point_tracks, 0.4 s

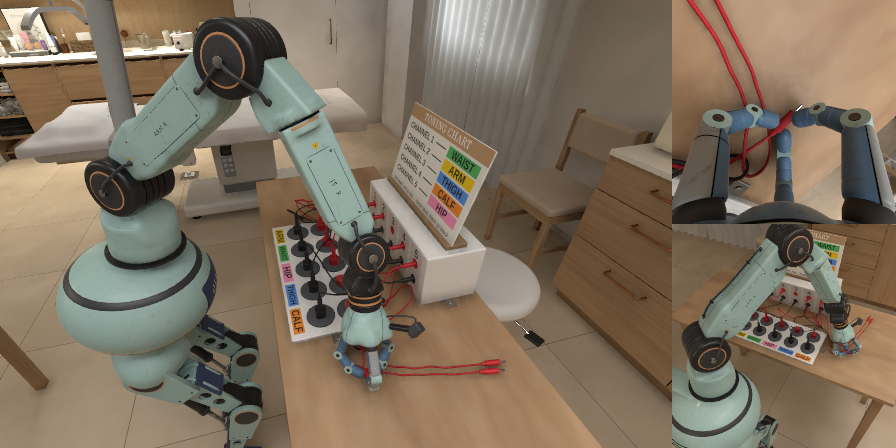R 61 289 644, 6 97 24, -78 19 -59, 16, tips 0 -15 133, 16 9 132, -14 8 134. Base. Camera 612, -2 -82 -57
0: (364.8, 319.1, 0.615)
1: (374.3, 372.3, 0.655)
2: (360.2, 381.3, 0.633)
3: (0.000, -0.015, 0.133)
4: (0.016, 0.009, 0.132)
5: (-0.014, 0.008, 0.134)
base: (0.000, 0.000, 0.000)

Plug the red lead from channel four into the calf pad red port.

0: (364.8, 320.9, 0.618)
1: (372.5, 374.6, 0.656)
2: (361.0, 381.9, 0.638)
3: (0.000, -0.011, 0.133)
4: (0.011, 0.007, 0.132)
5: (-0.014, 0.009, 0.133)
